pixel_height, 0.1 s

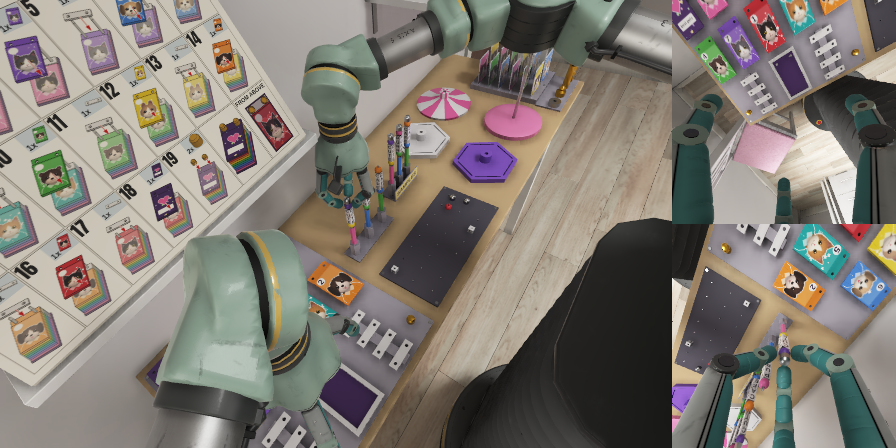R -50 511 457, -3 100 -4, -81 0 58, 19, tips 0 -18 147, 16 9 147, -15 9 147. L -91 443 109, 0 100 0, 60 0 80, 142, tips 0 82 147, 71 -41 147, -71 -41 147. Camera 699, -11 79 61, 99 14 0

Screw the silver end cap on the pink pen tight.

R346196188500492500501t500501500i500500500m501500500 L310384257500500500500
